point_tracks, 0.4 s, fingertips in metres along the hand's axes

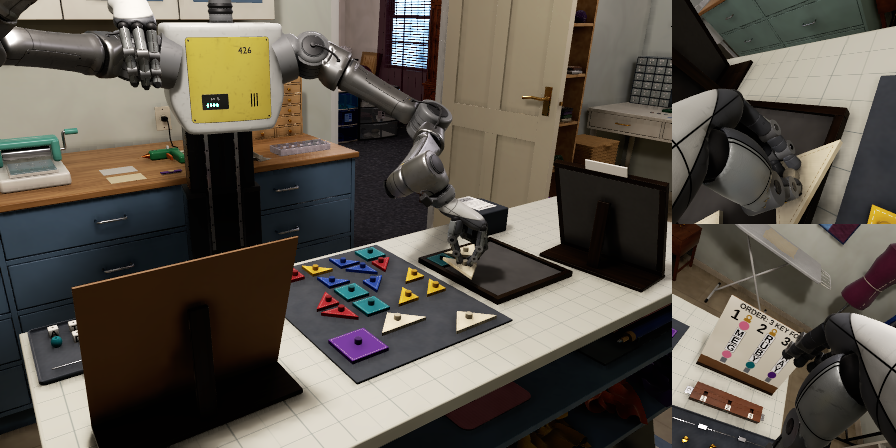R -338 -265 991, 0 93 36, 39 33 -86, 104, tips 9 -10 133, 25 112 135, 7 113 135, -11 113 131. L 305 81 1302, -1 94 34, -99 -5 12, 6, tips 17 -39 134, 26 -61 136, 7 -61 135, -11 -47 60. Base. Camera 1423, 0 -94 -35
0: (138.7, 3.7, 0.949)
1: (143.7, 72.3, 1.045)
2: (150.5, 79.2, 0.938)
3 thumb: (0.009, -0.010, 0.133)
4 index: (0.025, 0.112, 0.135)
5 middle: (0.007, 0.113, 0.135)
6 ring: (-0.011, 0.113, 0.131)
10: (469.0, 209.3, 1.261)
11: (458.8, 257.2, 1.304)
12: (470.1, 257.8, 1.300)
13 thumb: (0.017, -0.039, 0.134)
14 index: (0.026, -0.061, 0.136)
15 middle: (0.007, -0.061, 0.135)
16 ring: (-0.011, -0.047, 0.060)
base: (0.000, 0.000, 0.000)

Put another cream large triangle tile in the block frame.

0: (138.7, 3.9, 0.949)
1: (143.7, 72.5, 1.045)
2: (150.4, 79.4, 0.938)
10: (473.1, 209.2, 1.293)
11: (464.4, 256.0, 1.335)
12: (472.6, 255.9, 1.336)
13 thumb: (0.016, -0.047, 0.132)
14 index: (0.025, -0.055, 0.134)
15 middle: (0.007, -0.058, 0.134)
16 ring: (-0.011, -0.046, 0.061)
